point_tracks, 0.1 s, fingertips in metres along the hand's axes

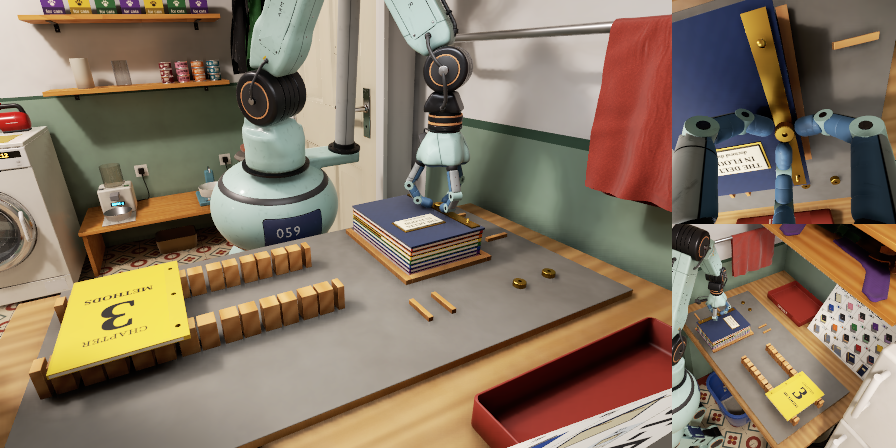R 201 -32 767, 4 92 40, 95 9 -31, 25, tips 0 -20 133, 18 10 133, -18 10 133. Base. Camera 363, -4 -92 -40
0: (442.5, 145.3, 0.719)
1: (426.7, 205.7, 0.774)
2: (450.3, 207.5, 0.760)
3 thumb: (0.000, -0.020, 0.133)
4 index: (0.018, 0.010, 0.133)
5 middle: (-0.018, 0.010, 0.133)
base: (0.000, 0.000, 0.000)

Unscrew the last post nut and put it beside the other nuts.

0: (442.4, 145.8, 0.719)
1: (429.4, 204.7, 0.781)
2: (447.6, 209.5, 0.754)
3 thumb: (0.000, -0.016, 0.133)
4 index: (0.015, 0.008, 0.133)
5 middle: (-0.015, 0.008, 0.133)
